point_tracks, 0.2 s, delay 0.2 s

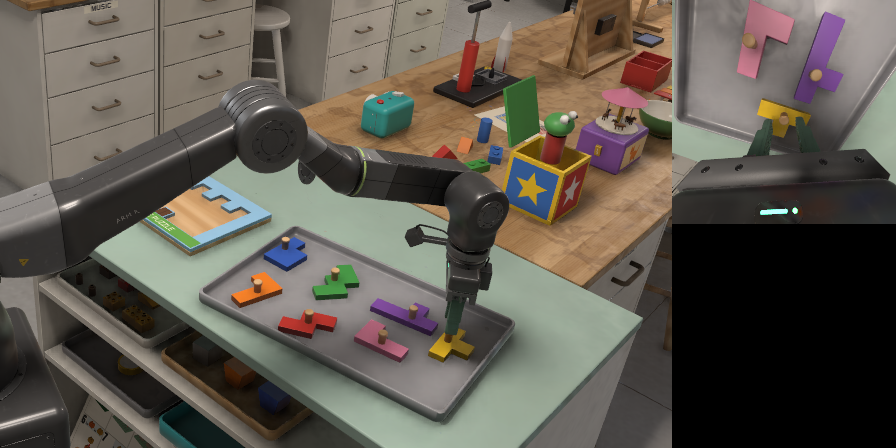R 193 159 1438, -11 85 51, 12 -50 86, 33. Base. Camera 919, 11 -85 -52
0: (464.4, 258.7, 1.376)
1: (450.9, 328.2, 1.415)
2: (451.0, 309.2, 1.460)
base: (0.000, 0.000, 0.000)

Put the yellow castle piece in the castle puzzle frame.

0: (464.1, 261.9, 1.380)
1: (450.8, 331.0, 1.419)
2: (450.9, 311.9, 1.464)
